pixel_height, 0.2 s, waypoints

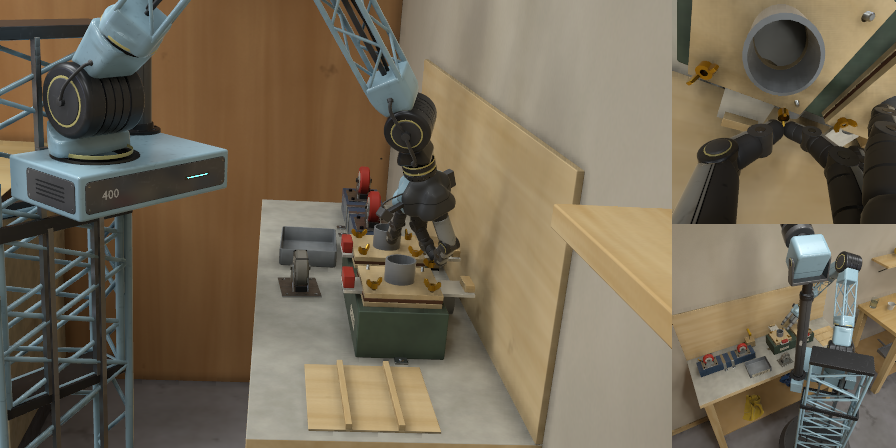R 220 515 1505, 28 92 26, -51 -9 86, 0, tips 0 -12 175, 30 107 171, 0 9 177, -30 94 176. Camera 672, 2 30 95, 100 -6 0

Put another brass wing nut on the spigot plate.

R431250157500501500501t500509496i500502499m500485493r500500500
